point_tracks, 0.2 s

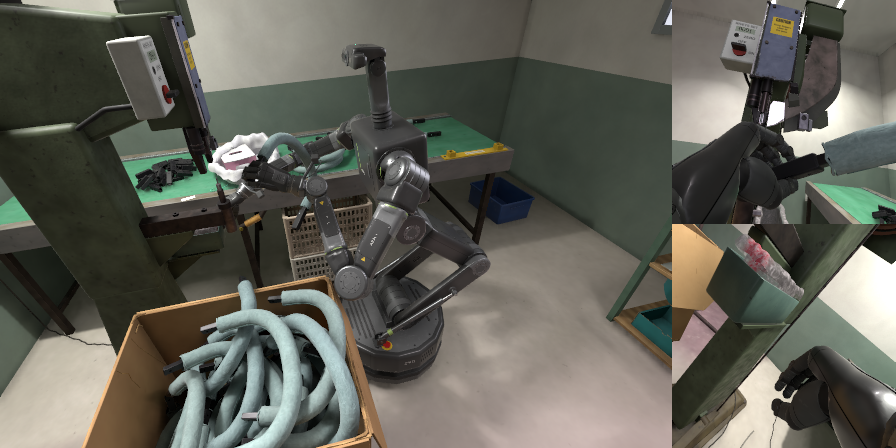R -450 5 1308, -24 90 35, -78 4 -63, 8, tips 15 34 124, 21 58 125, 4 56 125, -13 56 121, -28 55 110. L -268 -164 1029, -79 -6 61, 56 33 76, 14, tips 15 -29 125, 28 -56 123, 4 -61 125, -12 -65 121, -28 -58 109. Base. Camera 1494, -7 -82 -57
0: (228.5, 196.8, 1.266)
1: (228.3, 224.0, 1.317)
2: (221.5, 224.3, 1.300)
3: (0.015, 0.034, 0.124)
4: (0.021, 0.058, 0.125)
5: (0.004, 0.056, 0.125)
6: (-0.013, 0.056, 0.121)
7: (-0.028, 0.055, 0.110)
10: (276.8, 170.6, 0.955)
11: (255.6, 174.3, 1.042)
12: (247.4, 169.5, 1.016)
13: (0.015, -0.029, 0.125)
14: (0.028, -0.056, 0.123)
15: (0.004, -0.061, 0.125)
16: (-0.012, -0.065, 0.121)
17: (-0.028, -0.058, 0.109)
base: (0.000, 0.000, 0.000)

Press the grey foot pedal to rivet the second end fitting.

0: (234.2, 211.4, 1.296)
1: (233.6, 237.2, 1.349)
2: (228.8, 237.5, 1.337)
3: (0.015, 0.038, 0.124)
4: (0.021, 0.053, 0.125)
5: (0.004, 0.051, 0.125)
6: (-0.013, 0.052, 0.121)
7: (-0.028, 0.053, 0.110)
10: (276.3, 167.9, 0.939)
11: (250.5, 172.1, 1.012)
12: (246.0, 168.8, 0.997)
13: (0.028, -0.076, 0.098)
14: (0.019, -0.037, 0.114)
15: (0.005, -0.046, 0.117)
16: (-0.012, -0.058, 0.119)
